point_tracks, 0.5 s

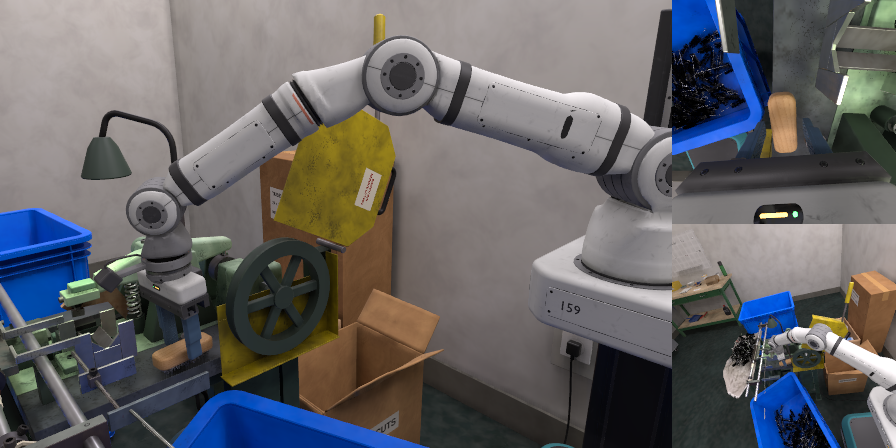R -239 184 760, 4 94 35, -77 -19 61, 52. Camera 1121, -1 -96 -27
0: (168.8, 272.0, 0.718)
1: (195.1, 349.8, 0.738)
2: (168.0, 334.1, 0.782)

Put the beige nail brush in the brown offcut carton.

0: (169.3, 273.8, 0.720)
1: (190.3, 348.4, 0.747)
2: (173.0, 338.3, 0.776)
